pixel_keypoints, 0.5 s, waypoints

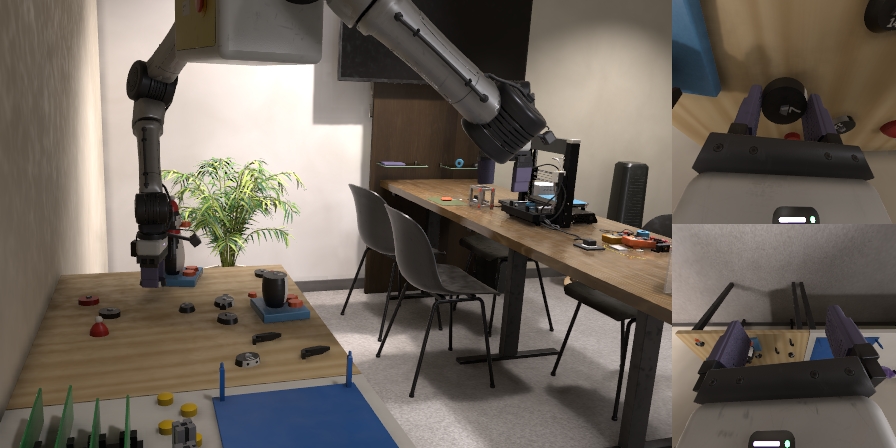R 350 -88 1324, -4 98 22, 45 21 -87, 94. L -442 132 1519, -4 98 22, 4 22 -97, 51. Base. Camera 1323, 4 -98 -22

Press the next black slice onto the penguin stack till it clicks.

R669351500 L364476473372555483356547463 B500500500
